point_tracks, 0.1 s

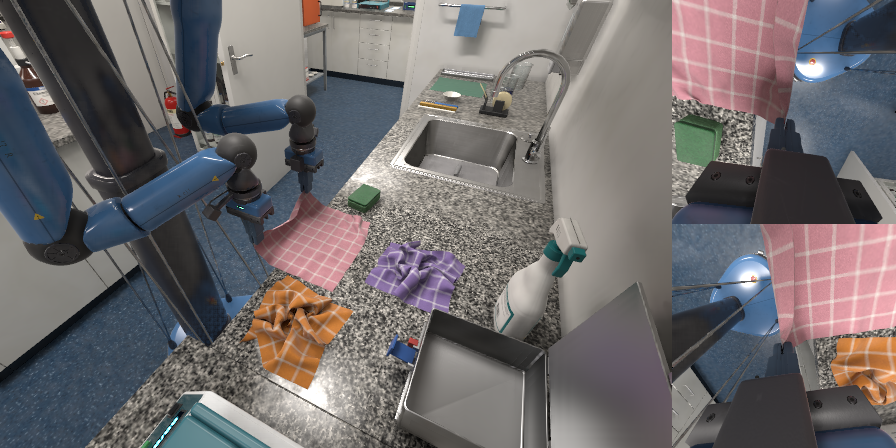R -191 31 744, 0 75 66, 90 29 -33, 2. L -86 -107 901, 0 75 66, -89 -30 33, 3. Base. Camera 580, 1 -75 -66
0: (246.1, 195.4, 0.665)
1: (251.8, 234.4, 0.747)
2: (259.3, 237.2, 0.740)
10: (302.5, 148.7, 0.821)
11: (301.9, 185.2, 0.904)
12: (308.7, 187.2, 0.897)
base: (0.000, 0.000, 0.000)

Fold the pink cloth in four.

0: (256.5, 192.3, 0.644)
1: (261.5, 233.0, 0.727)
2: (270.0, 236.1, 0.718)
10: (312.2, 145.3, 0.801)
11: (310.9, 183.0, 0.884)
12: (318.8, 185.2, 0.875)
